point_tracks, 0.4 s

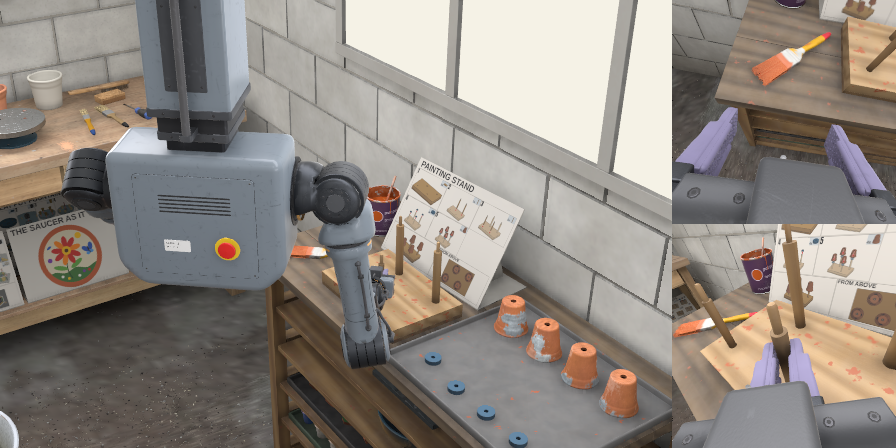R 118 133 2493, 19 -23 95, 98 9 -18, 15. L -268 8 2649, 65 36 67, 54 41 -74, 94. Base. Camera 2300, -1 -88 -48
0: (372.7, 286.9, 2.379)
1: (373.3, 272.8, 2.496)
2: (386.3, 274.1, 2.490)
10: (208.2, 210.2, 2.569)
11: (249.3, 234.4, 2.607)
12: (230.5, 217.8, 2.692)
base: (0.000, 0.000, 0.000)

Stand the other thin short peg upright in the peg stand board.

0: (372.7, 291.6, 2.385)
1: (376.0, 277.7, 2.502)
2: (383.5, 278.5, 2.498)
